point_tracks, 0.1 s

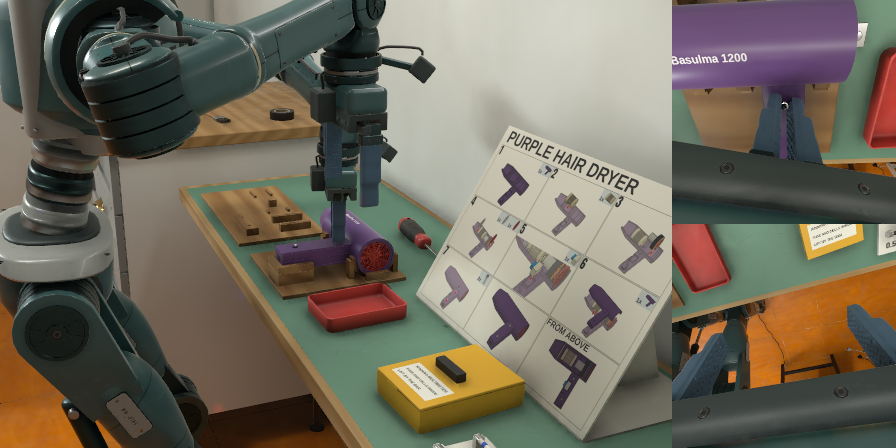R 17 -51 983, 0 94 34, 34 32 -88, 110. L 3 15 1358, -1 94 34, 10 33 -94, 8. Base. Camera 543, 0 -94 -34
0: (349.9, 80.2, 0.941)
1: (331.3, 166.1, 1.040)
2: (369.7, 196.3, 0.925)
10: (337.6, 161.8, 1.318)
11: (337.9, 234.7, 1.345)
12: (336.1, 229.0, 1.371)
base: (0.000, 0.000, 0.000)

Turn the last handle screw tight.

0: (350.1, 80.4, 0.941)
1: (331.4, 166.2, 1.040)
2: (369.8, 196.4, 0.925)
10: (338.0, 162.4, 1.318)
11: (335.2, 234.3, 1.350)
12: (339.9, 230.5, 1.367)
